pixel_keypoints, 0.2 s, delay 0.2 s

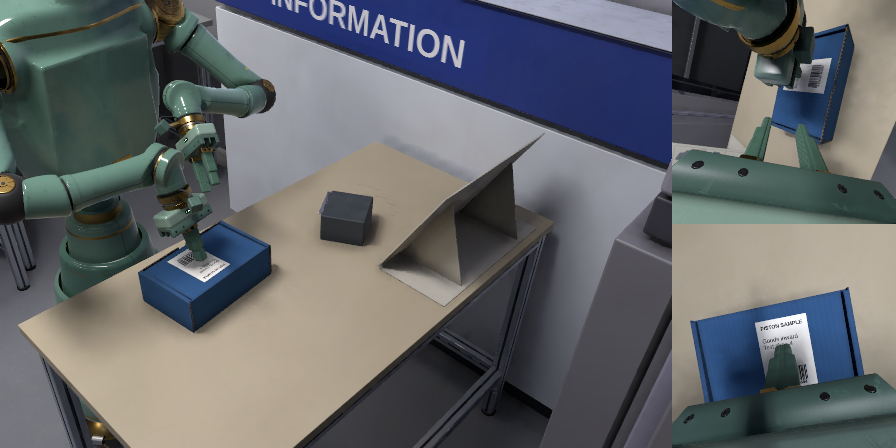R -290 65 1358, 27 88 39, -57 48 -67, 0. L -280 -90 1414, 32 94 -14, -59 31 74, 34. Base. Camera 961, 3 -81 -58

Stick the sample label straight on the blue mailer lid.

R344478510368549509359558506 L358364500368445500379431500 B500500500
